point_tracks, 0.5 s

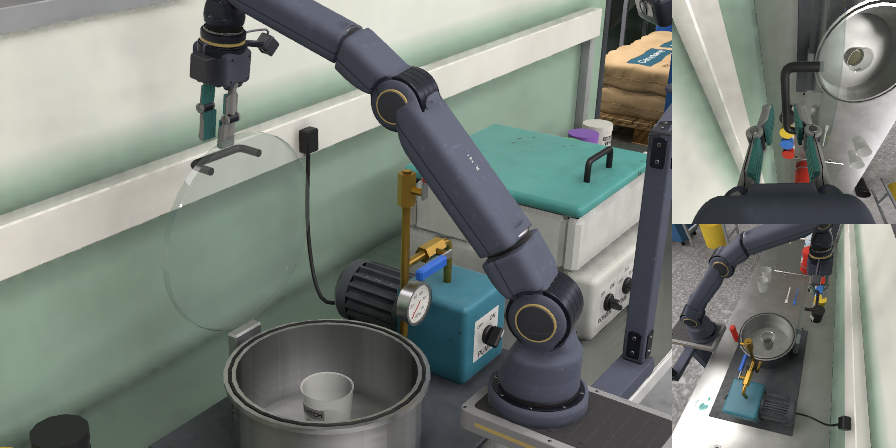R -174 -133 1395, -12 87 48, 78 38 -50, 25. Camera 1716, -1 -92 -39
0: (220.9, 53.5, 1.337)
1: (204.8, 126.8, 1.406)
2: (226.8, 137.1, 1.384)

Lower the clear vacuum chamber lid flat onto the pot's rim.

0: (218.0, 62.3, 1.346)
1: (202.9, 135.6, 1.414)
2: (227.4, 146.1, 1.389)
